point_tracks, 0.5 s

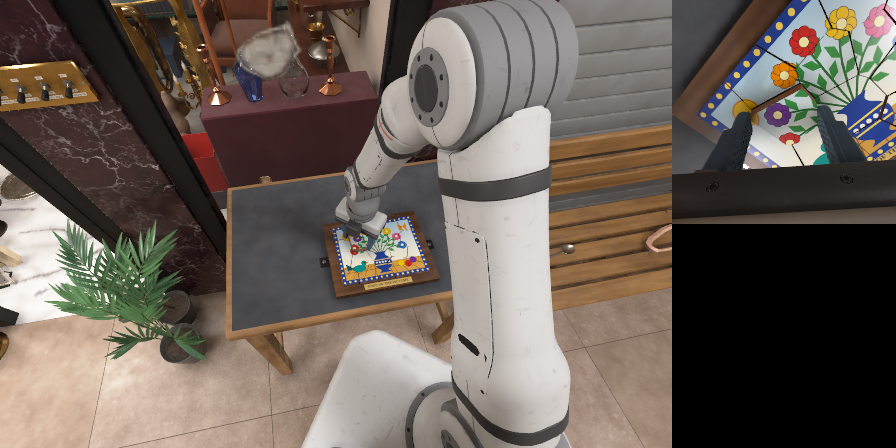R 57 38 797, 0 55 84, 86 42 -28, 58. Base. Head 26 57. Camera 739, 0 -55 -84
0: (360.3, 211.0, 0.696)
1: (344.0, 231.4, 0.808)
2: (370.6, 244.6, 0.786)
base: (0.000, 0.000, 0.000)
head: (0.460, 0.988)

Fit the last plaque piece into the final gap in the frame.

0: (360.1, 213.4, 0.703)
1: (344.7, 233.7, 0.814)
2: (369.5, 246.0, 0.794)
head: (0.457, 0.988)
